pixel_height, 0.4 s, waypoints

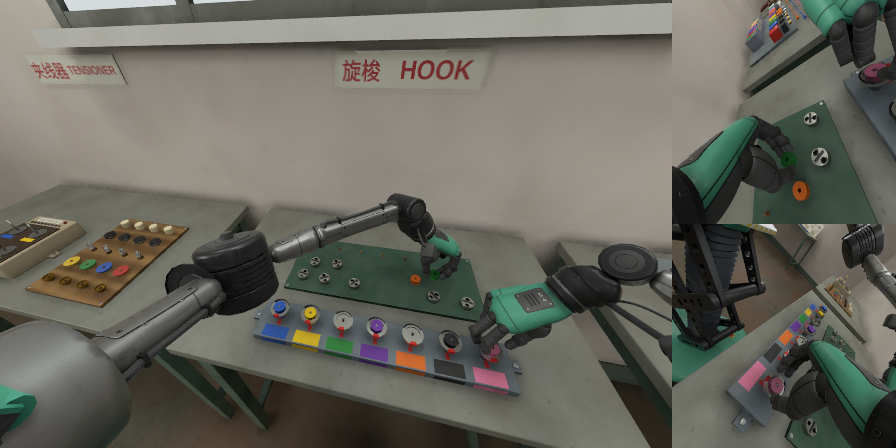R 289 446 200, -1 100 0, -100 -1 0, 32, tips 15 23 124, 24 70 126, 6 71 125, -10 41 60, -22 40 55. L 241 467 385, 0 100 1, -100 0 -4, 18, tips 15 -30 124, 24 -62 126, 6 -62 125, -10 -40 61, -21 -40 56. Base. Camera 525, -1 62 78, 100 2 0

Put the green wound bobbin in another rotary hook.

R498341084500500500501t500500500i500500500m500500500r500499505l500500505 L406282073500519501485t502487497i498506498m500505498r500500497l500499498 B500500500
